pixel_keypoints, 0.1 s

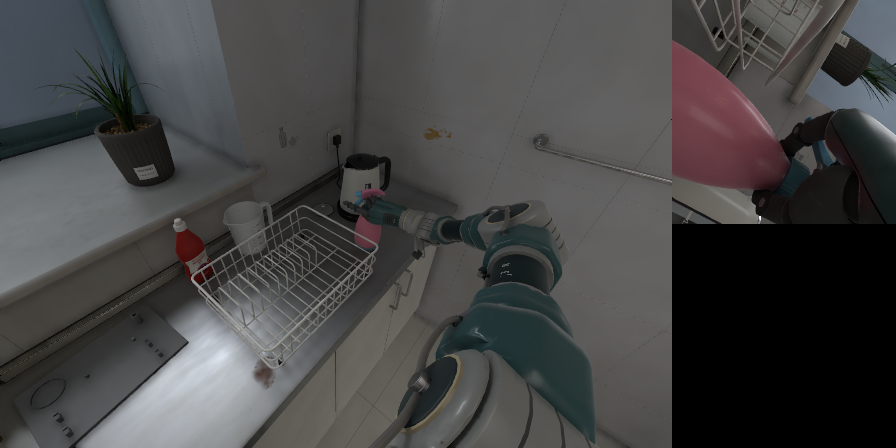R 116 -64 917, -19 -53 83, -98 11 -15, 50, tips 27 37 124, 26 72 126, 2 133 121, -10 40 66, -21 39 59. Base. Head -50 40. Camera 718, 0 -76 -65

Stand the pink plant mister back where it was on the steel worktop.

R548505513543471506527473509t500517493i497483496r500500500l500500500 B500500500 E501500
